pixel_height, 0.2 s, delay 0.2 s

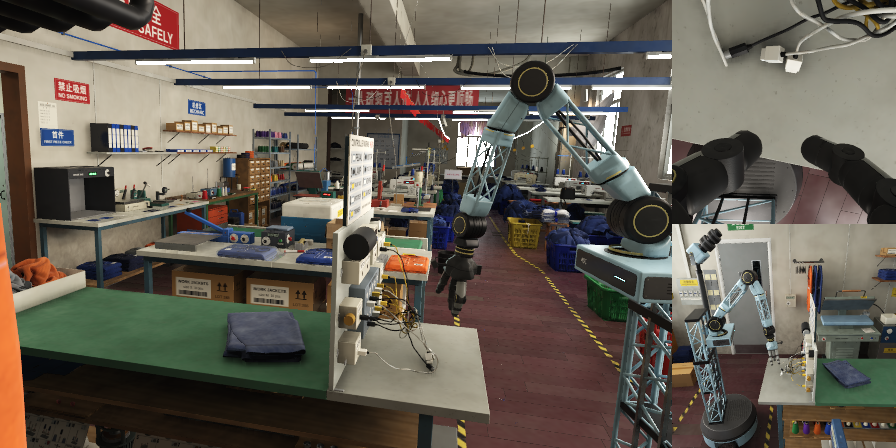R 406 505 1533, -11 99 4, 3 -4 100, 29, tips 0 -29 176, 30 122 159, 0 23 178, -30 124 157. Base. Camera 702, 0 15 99, 100 -3 0

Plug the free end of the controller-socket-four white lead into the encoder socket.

R449312175503563500501t500501500i500503497m500502500r500501501 B500500500
